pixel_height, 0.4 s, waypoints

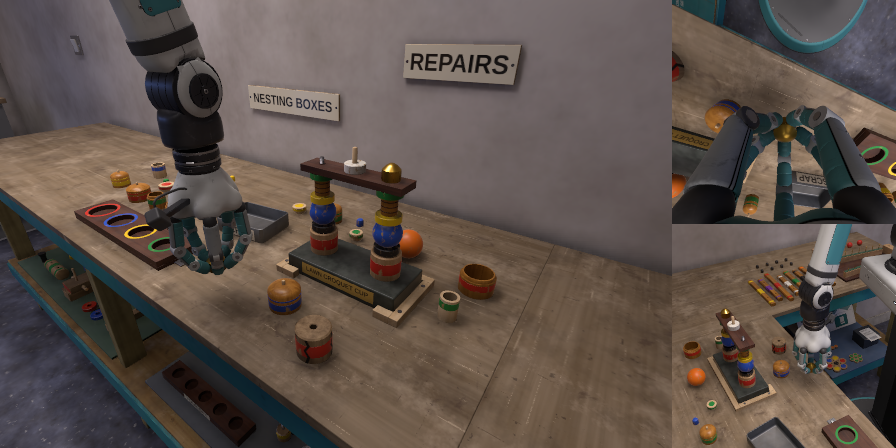R -187 309 484, 0 100 0, -37 0 93, 21, tips 0 -17 146, 17 -6 146, 12 16 146, -11 16 146, -17 -5 146. Base. Camera 387, 0 45 89, 100 1 0

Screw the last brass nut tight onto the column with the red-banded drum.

R240201166500415500485t500516491i480507488m486481486r513481486l520505488 B500500500
